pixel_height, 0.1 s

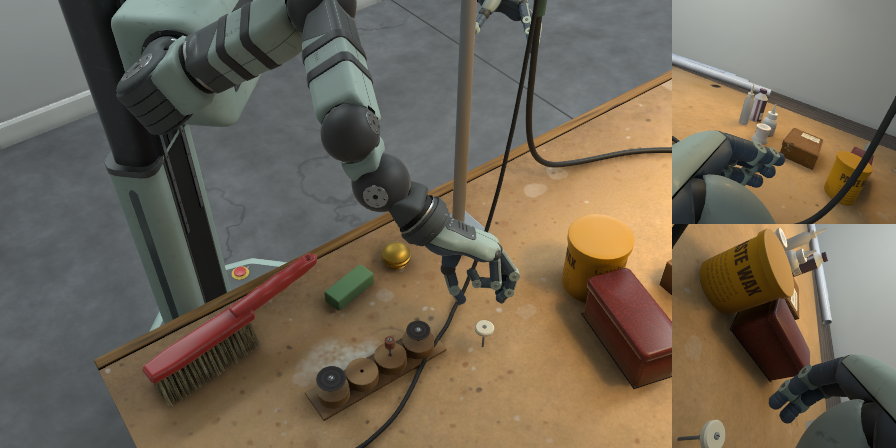R 127 762 641, 13 93 -34, 99 -14 -2, 37, tips 13 14 104, 20 64 105, 5 64 105, -8 34 56. L 215 671 1099, -31 36 -88, -94 5 35, 81, tips 13 10 103, 18 -89 104, 3 -89 105, -11 -90 102. Camera 863, -5 70 72, 100 8 0

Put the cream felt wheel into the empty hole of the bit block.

R484298091495495503501t500500500i500500500m500500500r500500500 L499036192500500500500
